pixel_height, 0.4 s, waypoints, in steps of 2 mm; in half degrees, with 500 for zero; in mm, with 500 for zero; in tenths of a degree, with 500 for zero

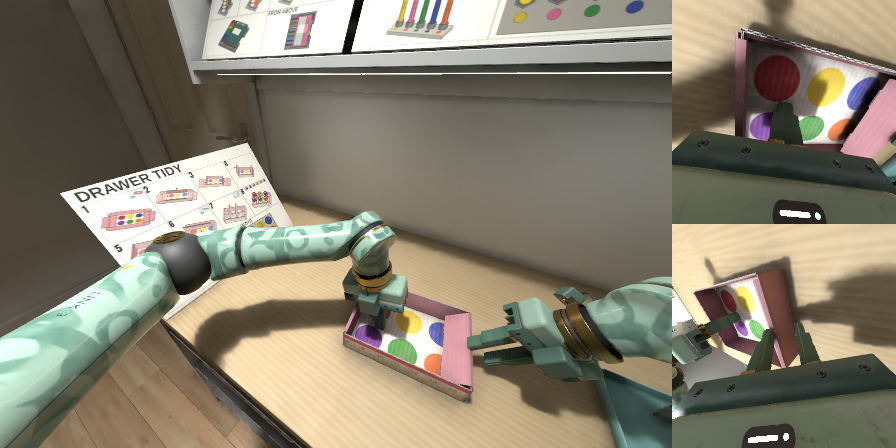R 251 388 198, -52 82 25, 74 57 -35, 30. L 92 425 275, 20 98 -8, 88 -21 -43, 0. Base. Camera 1239, 0 55 83, 100 0 0

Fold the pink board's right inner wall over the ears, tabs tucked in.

R470344426494500488501 L379323404500500500501 B500500500
